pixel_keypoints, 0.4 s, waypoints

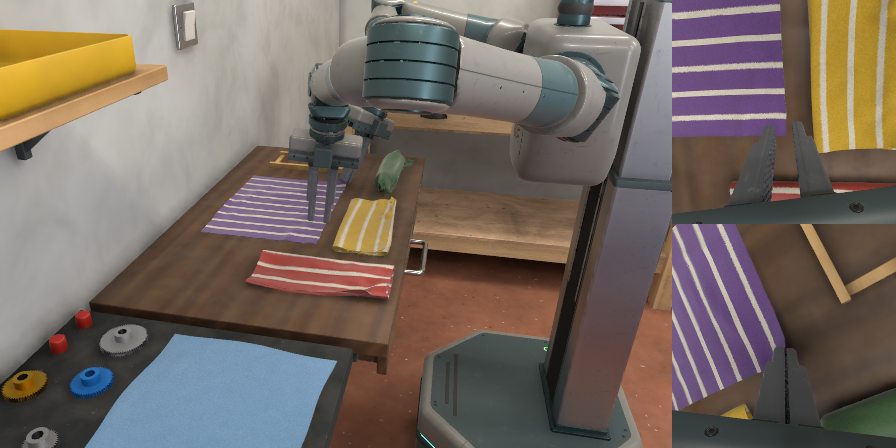R 26 -118 1350, -38 89 26, 69 9 72, 1. L -33 -19 1075, -10 85 52, 99 14 -5, 20. Base. Camera 1333, 1 -89 -45

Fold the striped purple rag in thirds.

R530362490508428500510428498 L470373530476457530457457522 B500500500
